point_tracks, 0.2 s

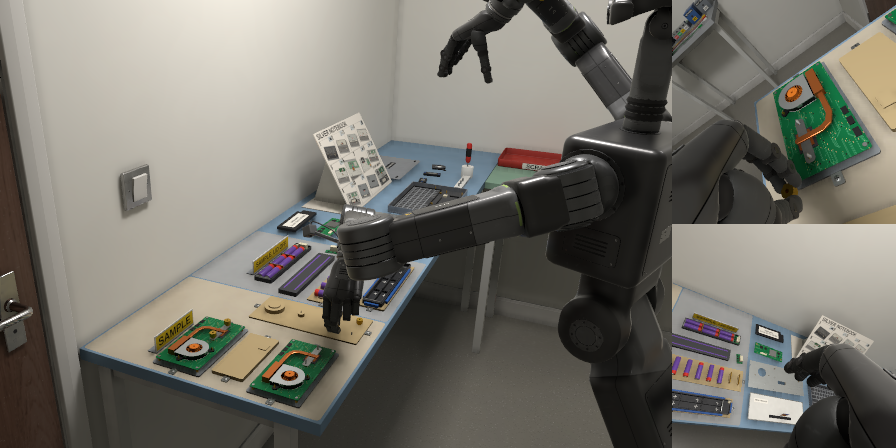R 280 -325 1306, -2 93 37, -70 -28 65, 96, tips 15 -12 123, 21 106 124, 4 106 125, -13 107 122, -28 104 102. L -2 212 1266, -2 93 37, 27 -35 90, 6, tips 16 -35 124, 24 -55 126, 7 -58 125, -10 -42 58, -21 -41 53. Base. Camera 725, 3 -93 -37
0: (469.6, 15.2, 1.262)
1: (486.9, 76.7, 1.268)
2: (441.8, 70.6, 1.344)
3: (0.015, -0.012, 0.123)
4: (0.021, 0.106, 0.124)
5: (0.004, 0.106, 0.125)
6: (-0.013, 0.107, 0.122)
7: (-0.028, 0.104, 0.102)
10: (335.5, 272.2, 1.222)
11: (335.9, 320.2, 1.278)
12: (332.5, 326.5, 1.255)
13: (0.016, -0.035, 0.124)
14: (0.024, -0.055, 0.126)
15: (0.007, -0.058, 0.125)
16: (-0.010, -0.042, 0.058)
17: (-0.021, -0.041, 0.053)
base: (0.000, 0.000, 0.000)

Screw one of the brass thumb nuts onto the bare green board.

0: (469.6, 15.2, 1.262)
1: (487.0, 76.7, 1.268)
2: (441.9, 70.6, 1.344)
10: (321.8, 280.4, 1.188)
11: (321.6, 330.1, 1.241)
12: (320.5, 335.3, 1.223)
13: (0.016, -0.042, 0.122)
14: (0.023, -0.052, 0.125)
15: (0.006, -0.054, 0.123)
17: (-0.021, -0.042, 0.052)
